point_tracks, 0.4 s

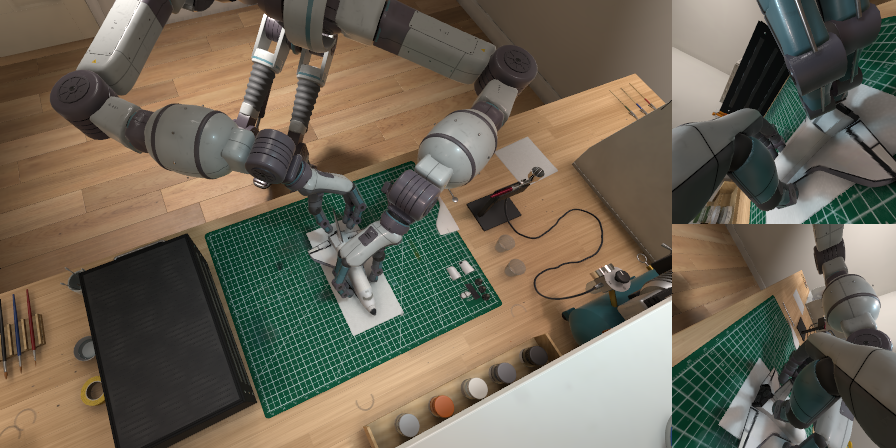R 4 -3 925, 16 81 57, 91 -34 23, 29, tips 21 33 153, 30 83 154, 6 83 154. L 57 136 915, 4 78 62, 90 -30 32, 52, tips 21 -22 153, 30 -94 155, 6 -94 154. Camera 904, 7 -43 -90
0: (328.3, 178.1, 0.856)
1: (327.3, 225.2, 0.919)
2: (346.0, 218.1, 0.930)
3: (0.021, 0.033, 0.153)
4: (0.030, 0.083, 0.154)
5: (0.006, 0.083, 0.154)
10: (359.0, 242.4, 0.841)
11: (372.1, 275.0, 0.927)
12: (345.5, 285.5, 0.904)
13: (0.021, -0.022, 0.153)
14: (0.030, -0.094, 0.155)
15: (0.006, -0.094, 0.154)

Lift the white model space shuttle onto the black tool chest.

0: (328.3, 178.0, 0.856)
1: (330.7, 223.8, 0.921)
2: (342.7, 219.3, 0.928)
3: (0.022, 0.043, 0.152)
4: (0.030, 0.075, 0.153)
5: (0.006, 0.078, 0.154)
10: (359.0, 242.5, 0.841)
11: (365.6, 277.6, 0.922)
12: (352.2, 282.9, 0.910)
13: (0.023, -0.049, 0.148)
14: (0.030, -0.076, 0.151)
15: (0.006, -0.085, 0.152)
